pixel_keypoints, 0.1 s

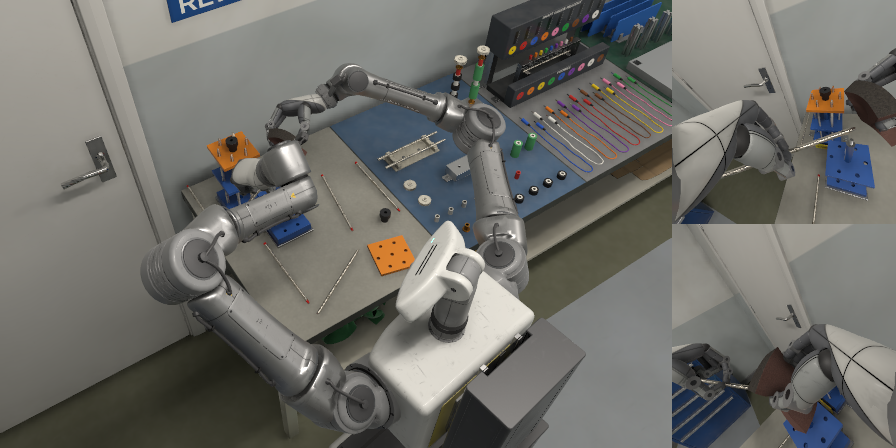R -132 -199 1515, -31 94 -12, -94 -27 21, 36, tips 13 20 135, 25 73 136, 7 71 136, -11 74 132. L -176 -82 1432, 9 40 91, 94 27 -21, 0, tips 18 -43 123, 20 -58 124, 7 -49 68, -11 -46 61. Base. Camera 1362, 1 -63 -78

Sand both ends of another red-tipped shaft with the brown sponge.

R460297485452368485437362483t501508500i500497499m500497499r500498500 L422421526439460522430454524t502472484i506526479r500500500 B500500500
